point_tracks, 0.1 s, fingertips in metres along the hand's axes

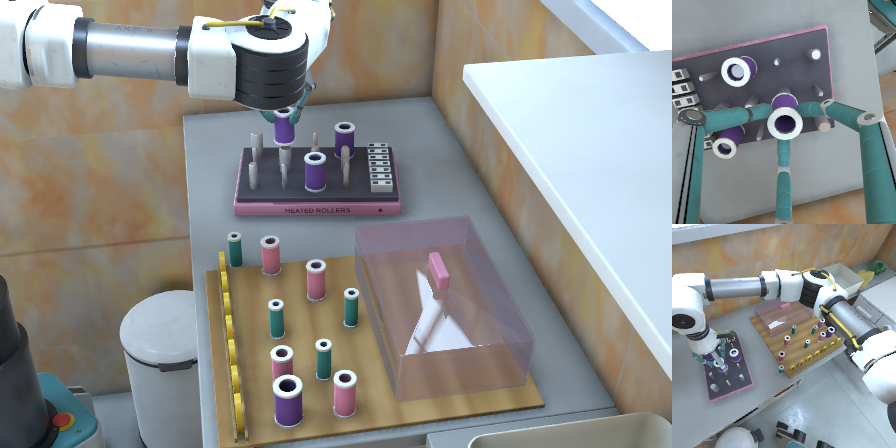R -92 -195 1489, 0 82 58, -76 -38 53, 31, tips 0 -21 199, 19 11 199, -20 11 199. Base. Camera 1678, 0 -82 -58
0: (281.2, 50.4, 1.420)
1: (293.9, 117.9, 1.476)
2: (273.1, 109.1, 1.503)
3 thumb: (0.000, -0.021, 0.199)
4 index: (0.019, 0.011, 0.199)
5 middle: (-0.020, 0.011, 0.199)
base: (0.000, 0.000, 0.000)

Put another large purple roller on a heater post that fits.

0: (280.9, 53.0, 1.422)
1: (290.6, 119.0, 1.482)
2: (275.9, 112.8, 1.500)
3 thumb: (0.000, -0.010, 0.196)
4 index: (0.004, 0.004, 0.194)
5 middle: (-0.005, 0.003, 0.194)
